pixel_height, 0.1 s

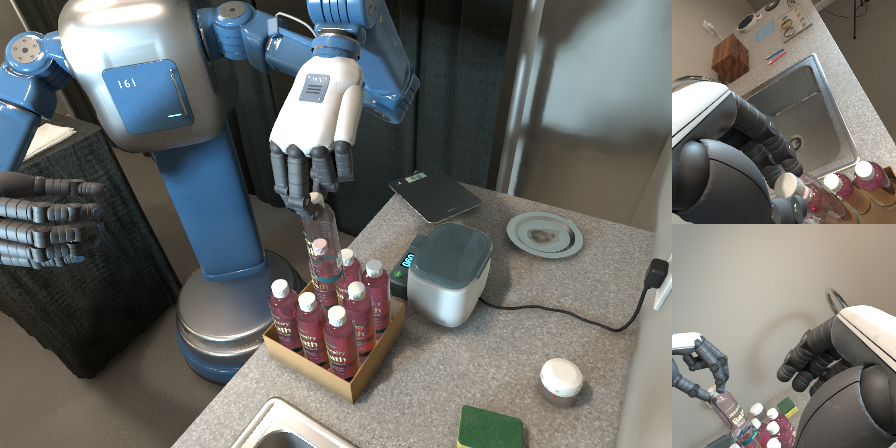R -410 359 523, 89 32 34, 41 -17 -90, 84, tips 21 14 177, 30 119 178, 6 119 178, -18 120 173, -39 123 155. L -70 385 527, 1 100 1, 40 -1 92, 17, tips 22 -49 176, 34 -87 178, 8 -88 177, -14 -59 81, -31 -59 73. Camera 749, -6 64 76, 100 10 0

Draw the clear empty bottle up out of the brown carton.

R088201390500500500499t500500500i500500501m500500500r500500500l500500500 L310180392500531501485t503474490i497515495m500513494r500498499l500500499
